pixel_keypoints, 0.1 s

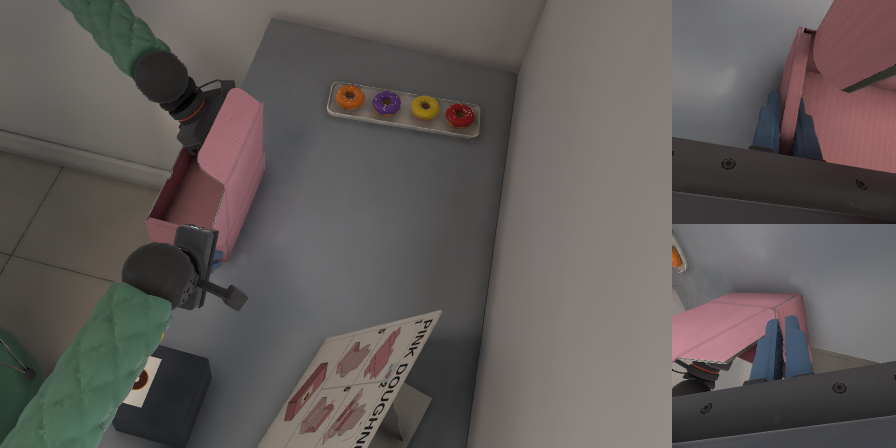R -188 54 1105, 16 -6 99, -22 97 10, 5. L -183 -124 1344, 53 59 60, -25 79 -55, 9. Base. Camera 1889, 8 -55 -83

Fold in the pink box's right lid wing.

R355569512386529507384547509 L361334501400408502404393500 B500500500
